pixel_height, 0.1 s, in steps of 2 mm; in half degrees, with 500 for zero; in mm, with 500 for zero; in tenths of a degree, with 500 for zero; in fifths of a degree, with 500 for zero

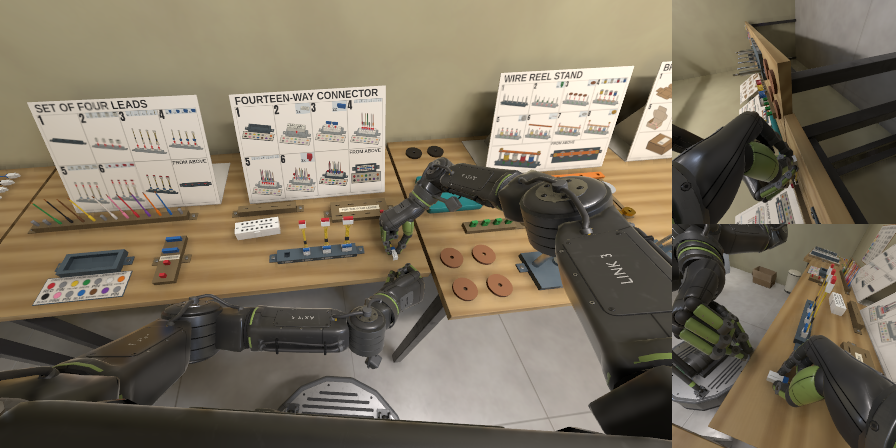R 151 605 374, 1 92 -39, -99 -3 -10, 1, tips 16 35 124, 17 57 126, 6 45 63, -10 43 56, -22 42 51. L 148 596 297, -4 53 85, -100 1 -5, 0, tips 14 -38 123, 19 -49 125, 6 -44 69, -10 -41 61, -21 -40 55. Base. Head 3 53. Camera 1421, 0 80 60, 100 0 0

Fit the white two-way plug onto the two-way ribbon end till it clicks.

R393248409496500499499t502516494i503484494m500500500r500500500l501499500 L396274412500500500501t500497499i499498500m500500501r500500500l500500500 B500500500
